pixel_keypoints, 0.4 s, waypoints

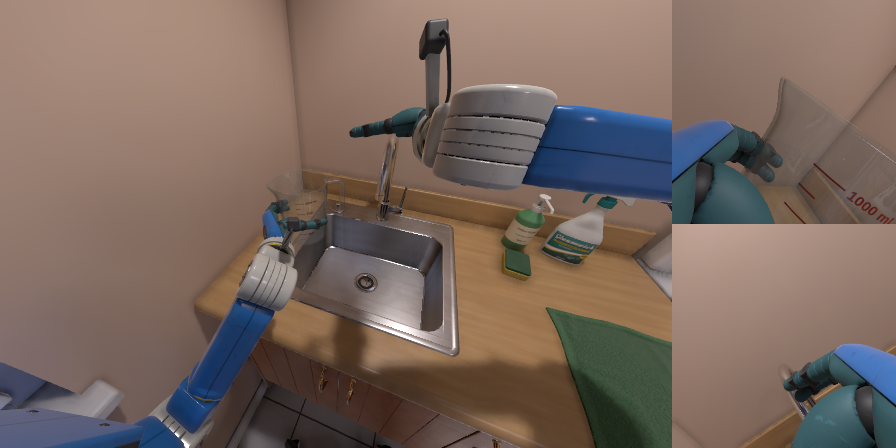R 78 -162 383, -64 -23 73, 76 -32 56, 96, tips 15 -12 123, 21 106 124, 4 106 125. L -81 -28 530, 55 -34 76, 82 36 -44, 96, tips 15 15 121, 20 -105 122, 4 -101 126. Base. Camera 556, 1 -78 -63

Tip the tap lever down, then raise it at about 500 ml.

R625348495528362494571355496 L428508494487493499453469492t499490502i500504502m501515500 B500500502
